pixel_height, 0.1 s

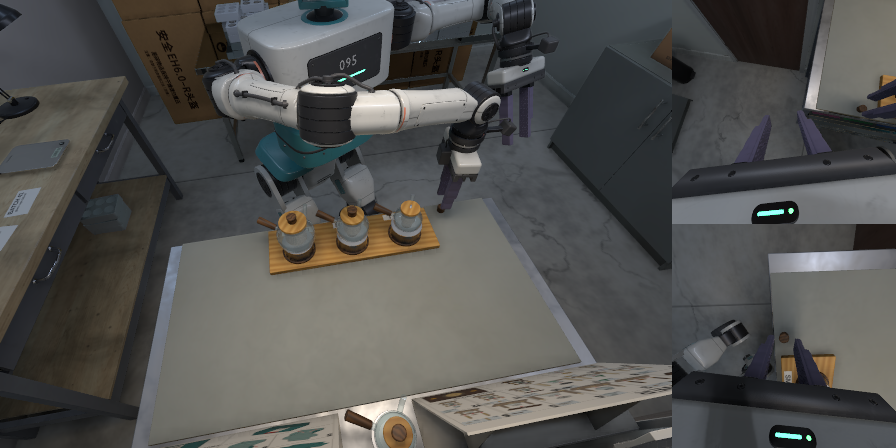R 247 588 526, 0 100 0, -2 0 -100, 37. L 429 499 646, 22 88 -41, -88 0 -48, 49. Base. Camera 648, -4 79 61, 100 4 0

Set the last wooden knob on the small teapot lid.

R443198056500500500500 B500500500
